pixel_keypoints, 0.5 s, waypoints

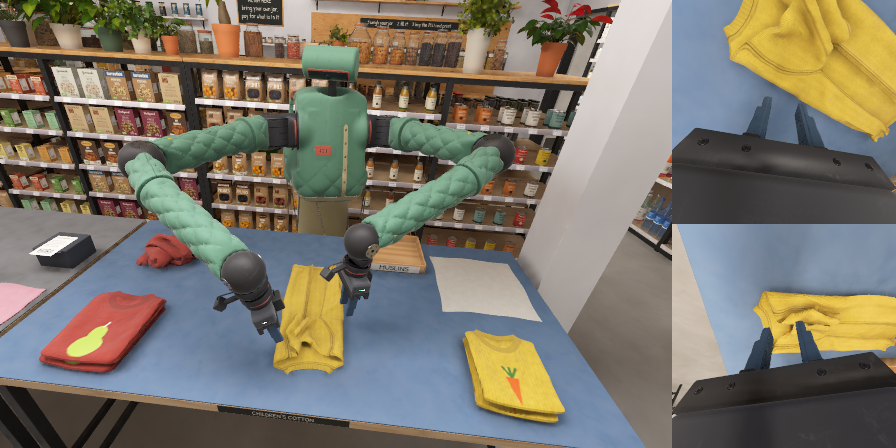R -144 259 769, 20 77 60, -32 -52 79, 33. L 29 219 849, -16 86 49, -30 -52 80, 34. Base. Camera 711, 5 -87 -49

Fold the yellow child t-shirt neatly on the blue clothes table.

R425630519440692505442665508 L512625426501661438502688432 B500500500
